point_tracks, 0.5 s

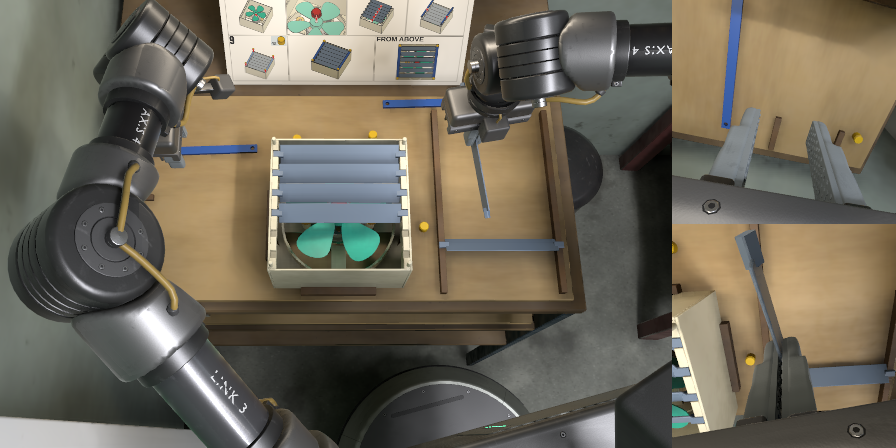R 202 -129 958, 0 29 96, 98 -17 5, 1. L -225 -110 926, -2 31 95, 1 95 -31, 37. Base. Camera 1045, 1 -31 -95
0: (490.7, 95.6, 0.843)
1: (465.4, 136.1, 0.957)
2: (479.4, 133.8, 0.958)
10: (155.9, 104.3, 0.812)
11: (175.3, 163.8, 0.917)
12: (177.7, 127.3, 0.935)
base: (0.000, 0.000, 0.000)

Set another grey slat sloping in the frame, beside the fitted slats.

0: (441.3, 146.1, 0.814)
1: (410.0, 178.3, 0.927)
2: (419.0, 188.9, 0.924)
10: (156.0, 103.7, 0.812)
11: (175.3, 163.2, 0.917)
12: (177.8, 126.9, 0.935)
